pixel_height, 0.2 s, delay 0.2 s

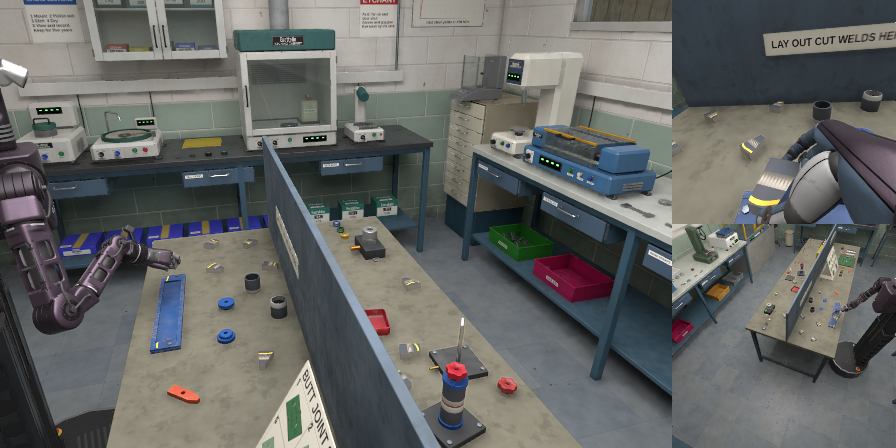R -549 712 1336, -1 72 70, 100 1 1, 33, tips 11 6 104, 12 67 105, 5 38 53, -9 36 47, -19 35 42. Base. Camera 812, 0 40 92, 100 1 0

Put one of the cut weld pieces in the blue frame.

R169264089502482505485t502521498i503480496m500500500r500500500l500500500 B500500500
